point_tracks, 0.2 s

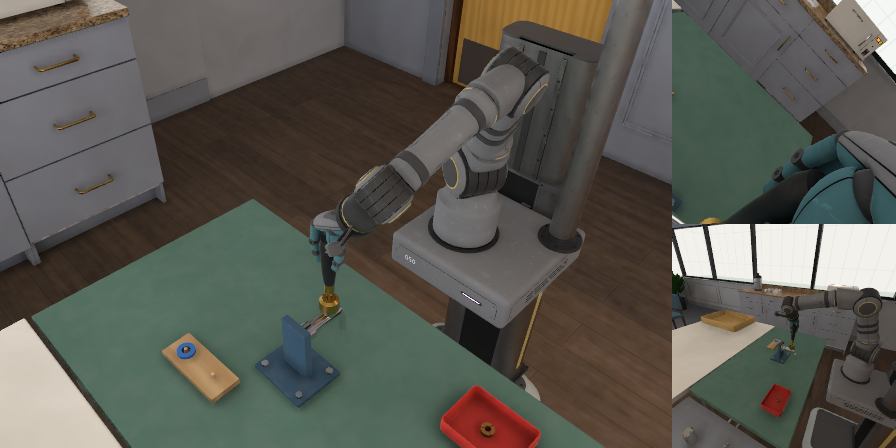R -12 57 992, 0 77 64, -61 -51 61, 20, tips 14 21 104, 21 54 106, 6 54 105. Base. Camera 899, 0 -77 -64
0: (327.6, 199.1, 0.915)
1: (335.4, 264.4, 0.980)
2: (320.6, 251.0, 1.004)
3: (0.014, 0.021, 0.104)
4: (0.021, 0.054, 0.106)
5: (0.006, 0.054, 0.105)
base: (0.000, 0.000, 0.000)

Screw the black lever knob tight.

0: (328.1, 199.1, 0.914)
1: (329.5, 262.8, 0.982)
2: (327.0, 252.5, 1.000)
3: (0.015, 0.038, 0.099)
4: (0.019, 0.043, 0.103)
5: (0.005, 0.047, 0.102)
